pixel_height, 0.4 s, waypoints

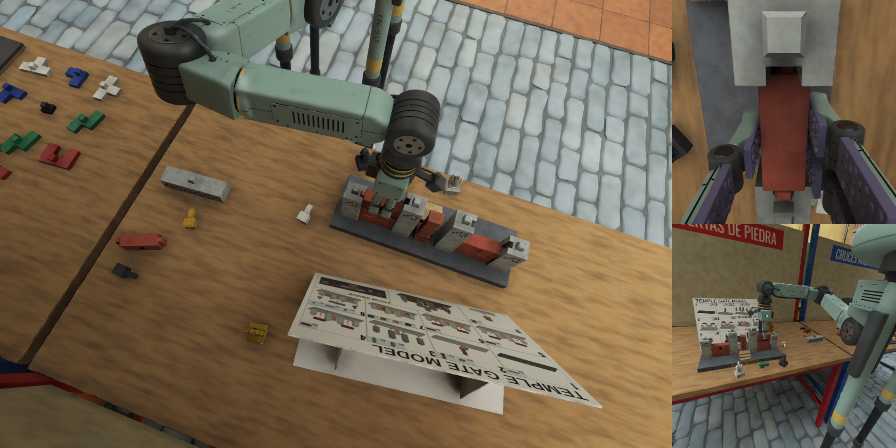R 126 643 304, 1 100 0, -34 0 -94, 27. Base. Camera 761, 4 93 36, 100 -5 0

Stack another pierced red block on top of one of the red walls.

R382201112500500500490 B500500500
